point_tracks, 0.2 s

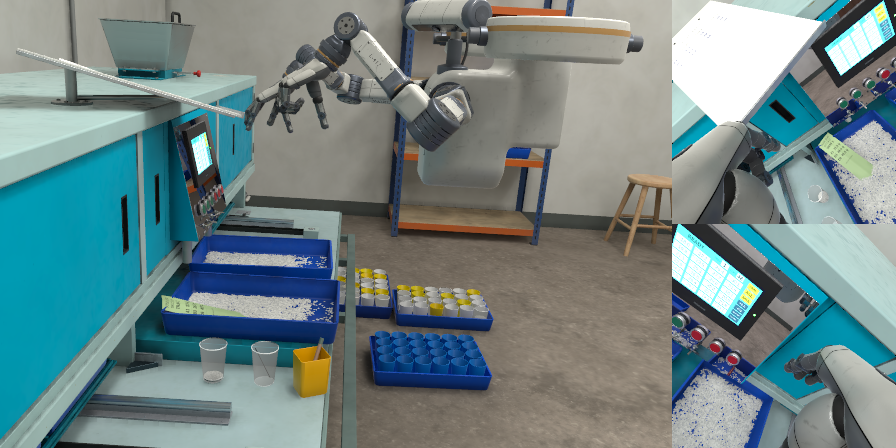R -188 -272 1766, -5 96 28, -100 -6 1, 96, tips 15 -12 123, 21 106 124, 4 106 125, -13 107 122, -28 104 102. L -84 -219 1345, -6 96 28, 100 6 -1, 71, tips 15 12 123, 15 -105 124, 6 -44 80, -10 -39 72, -22 -38 69. Camera 665, 5 -96 -28
0: (269.5, 83.3, 1.733)
1: (288.8, 127.9, 1.765)
2: (247.9, 125.5, 1.767)
3: (0.015, -0.012, 0.123)
4: (0.021, 0.106, 0.124)
5: (0.004, 0.106, 0.125)
6: (-0.013, 0.107, 0.122)
7: (-0.028, 0.104, 0.102)
10: (298.3, 63.7, 1.311)
11: (317.3, 122.4, 1.344)
12: (274.9, 119.9, 1.345)
13: (0.015, 0.012, 0.123)
14: (0.015, -0.105, 0.124)
15: (0.006, -0.044, 0.080)
16: (-0.010, -0.039, 0.072)
17: (-0.022, -0.038, 0.069)

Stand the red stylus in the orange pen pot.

0: (269.5, 83.3, 1.733)
1: (288.9, 127.9, 1.766)
2: (247.9, 125.5, 1.767)
10: (298.2, 63.7, 1.311)
11: (317.3, 122.4, 1.344)
12: (274.8, 119.9, 1.345)
14: (0.015, -0.106, 0.124)
15: (0.006, -0.043, 0.075)
16: (-0.010, -0.039, 0.070)
17: (-0.022, -0.038, 0.063)
